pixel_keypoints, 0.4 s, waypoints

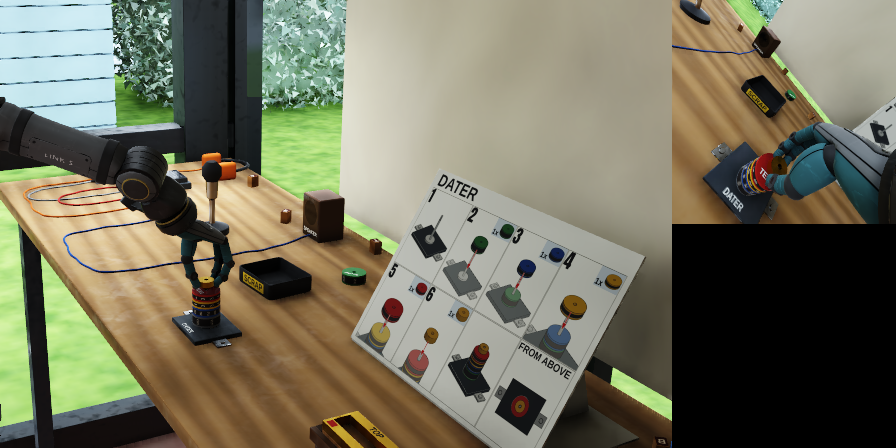R -205 88 1479, -4 95 31, 83 -14 53, 19, tips 13 25 104, 21 56 105, 6 55 105. Base. Camera 1459, 4 -94 -33

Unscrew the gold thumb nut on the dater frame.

R369474500368585501371577502t500510497i499493498m499493497 B500500500
